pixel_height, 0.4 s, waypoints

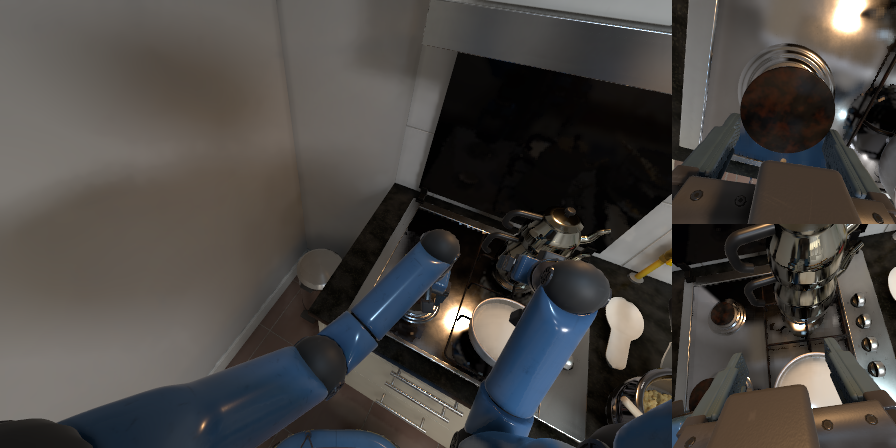R 406 552 331, 30 77 57, 88 0 -47, 86. L 213 707 361, 3 100 8, 92 0 -40, 92. Base. Head 0 50. Camera 849, 0 77 64, 100 0 0

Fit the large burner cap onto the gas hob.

R525271297 L414298100491500503490 B500500500 E501500
